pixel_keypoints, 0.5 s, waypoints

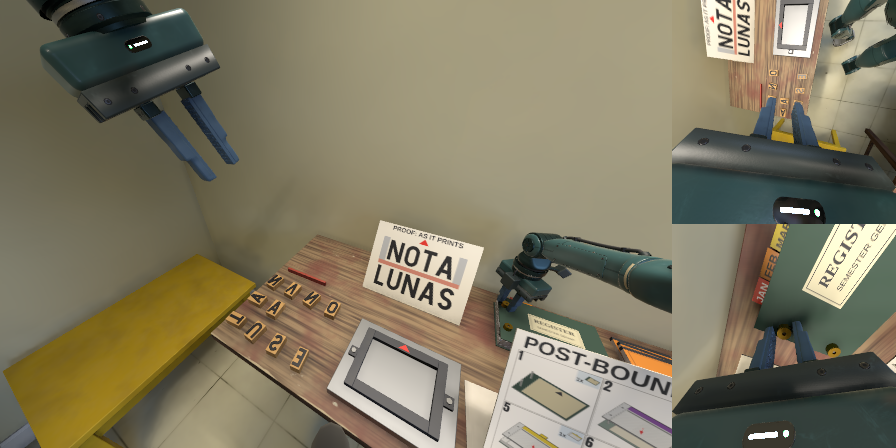R 494 228 648, -1 84 54, 15 53 -83, 25. L -140 -72 259, 32 70 64, -55 69 -47, 24. Base. Camera 591, 0 -84 -54

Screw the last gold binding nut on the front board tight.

R687571500666611484671619516 L282214500 B500500500
